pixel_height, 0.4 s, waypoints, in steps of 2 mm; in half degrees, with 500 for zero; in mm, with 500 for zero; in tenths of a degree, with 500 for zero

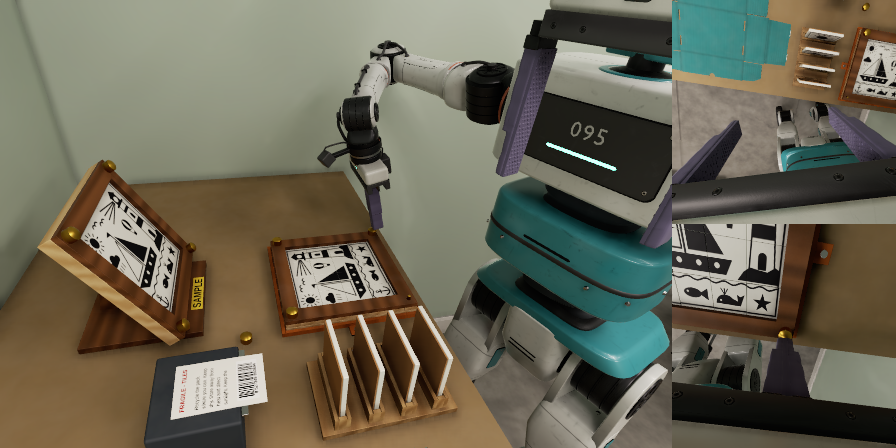R 115 471 760, 23 97 6, -24 0 97, 0. L 220 153 314, 0 100 0, -52 0 86, 128. Base. Camera 1391, 2 53 85, 100 -5 0

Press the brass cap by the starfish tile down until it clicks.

R376228451500500500500 L573191619 B500500500
